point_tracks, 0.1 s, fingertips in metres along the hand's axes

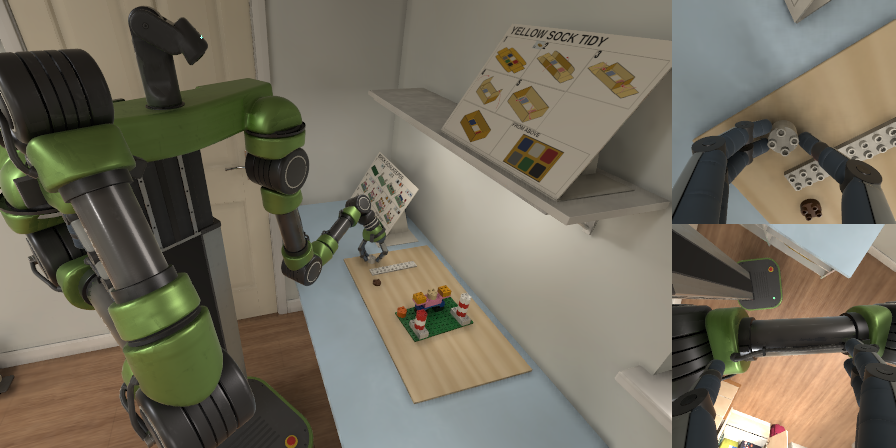R -311 49 481, -2 84 54, 76 36 -54, 126, tips 0 -75 146, 12 74 147, -12 74 147. L 144 134 1454, -2 84 54, 94 19 -27, 29, tips 0 24 145, 12 -22 147, -12 -22 147. Base. Camera 1699, 2 -84 -54
0: (66.8, 177.1, 0.416)
1: (79.5, 238.4, 0.520)
2: (125.5, 284.6, 0.441)
3 thumb: (0.000, -0.075, 0.146)
4 index: (0.012, 0.074, 0.147)
5 middle: (-0.012, 0.074, 0.147)
10: (373.3, 231.7, 1.390)
11: (376.9, 257.9, 1.448)
12: (365.2, 255.2, 1.461)
13 thumb: (0.000, 0.024, 0.145)
14 index: (0.012, -0.022, 0.147)
15 middle: (-0.012, -0.022, 0.147)
base: (0.000, 0.000, 0.000)

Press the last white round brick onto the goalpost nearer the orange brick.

0: (66.8, 177.1, 0.416)
1: (79.7, 238.5, 0.520)
2: (125.6, 284.6, 0.441)
10: (373.7, 229.4, 1.383)
11: (376.3, 255.6, 1.442)
12: (366.5, 253.4, 1.453)
13 thumb: (0.000, 0.020, 0.145)
14 index: (0.012, -0.017, 0.147)
15 middle: (-0.012, -0.017, 0.147)
